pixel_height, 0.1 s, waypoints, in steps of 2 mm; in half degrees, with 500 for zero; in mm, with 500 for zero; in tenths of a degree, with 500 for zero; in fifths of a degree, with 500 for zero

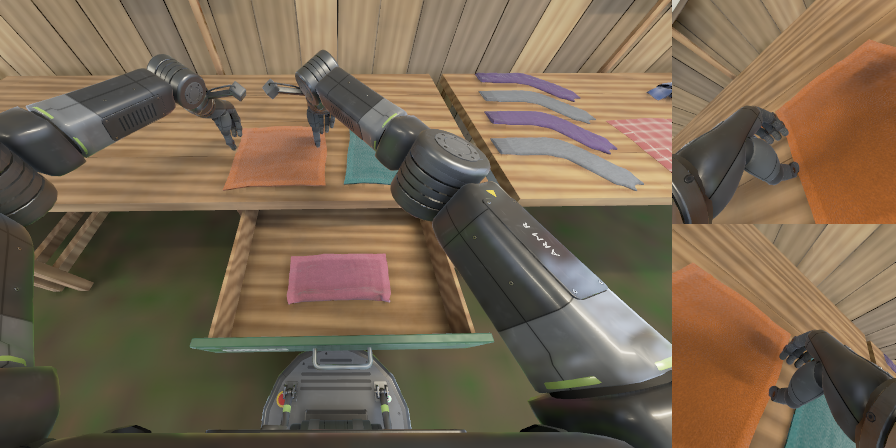R -53 397 580, -1 100 0, -4 0 100, 46, tips 15 16 125, 21 77 125, 4 77 126, -12 78 122, -27 80 110. L -290 398 566, 0 100 0, 5 0 -100, 46, tips 15 -16 124, 21 -77 125, 4 -78 125, -12 -78 122, -28 -80 109. Base. Head 0 47. Camera 1262, 0 83 56, 100 0 0

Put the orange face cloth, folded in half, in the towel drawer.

R317137429500500500501t500499500i500501500m500501500r500499500 L235140428500500499501t500500500m500500500r499501500l500501500 B500499500 E501500
